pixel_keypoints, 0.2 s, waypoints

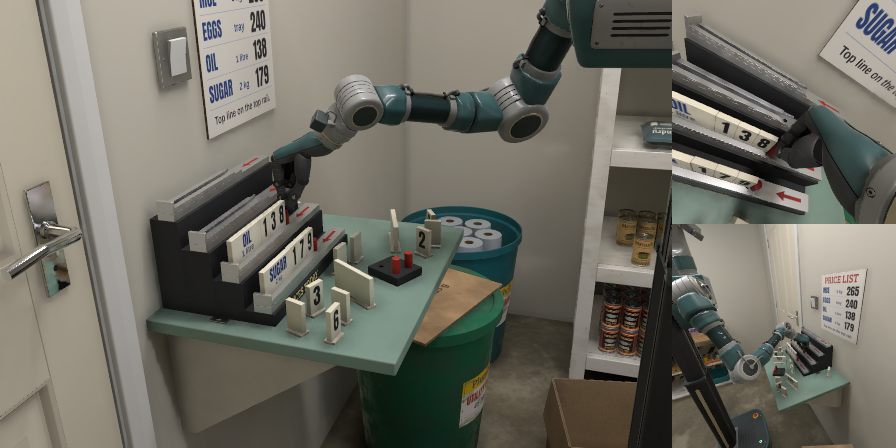R -86 -39 1190, -12 95 29, -89 -23 38, 0, tips 15 42 125, 17 53 126, 6 43 70, -9 40 62, -21 40 56. Base. Camera 1331, -4 -93 -37

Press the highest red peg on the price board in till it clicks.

R459374501t500504499i501495499m500500497r500500498l500501498 B500500500
